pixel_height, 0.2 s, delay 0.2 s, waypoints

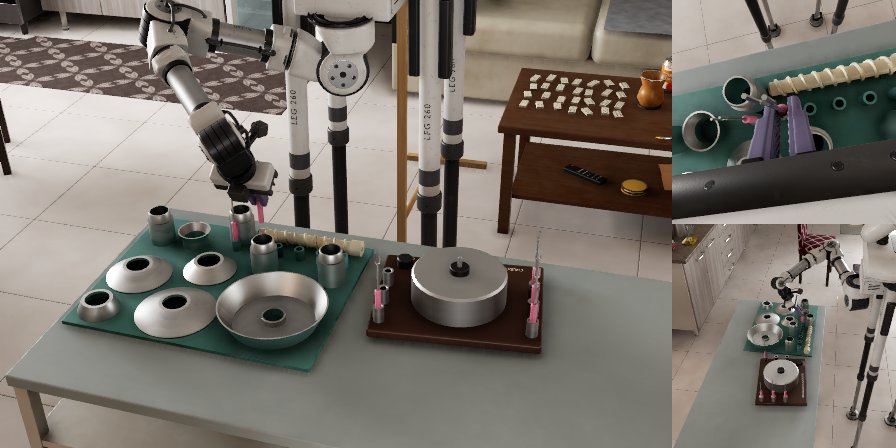R -180 886 1529, 18 82 54, 95 -1 -31, 10. Base. Camera 1024, -2 53 85, 100 4 0

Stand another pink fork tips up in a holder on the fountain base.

R267194155501519499491 B500500500
